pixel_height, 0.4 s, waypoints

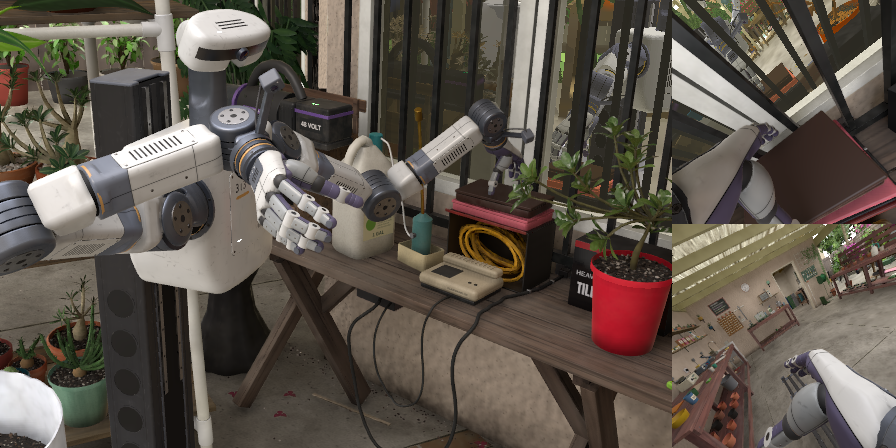R 11 350 964, 88 35 -31, -31 -7 -95, 96, tips 15 -12 123, 21 106 124, 4 106 125, -13 107 122, -28 104 102. L 439 659 2019, -2 100 2, -65 0 -76, 96, tips 15 25 115, 20 -121 115, 4 -122 115, -13 -122 112, -28 -118 92. Base. Camera 897, 1 35 94, 100 -2 0

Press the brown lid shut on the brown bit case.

R340211547 L505185241500500500500t500490506i501513508m500512508r501513508l501509507 B500500500
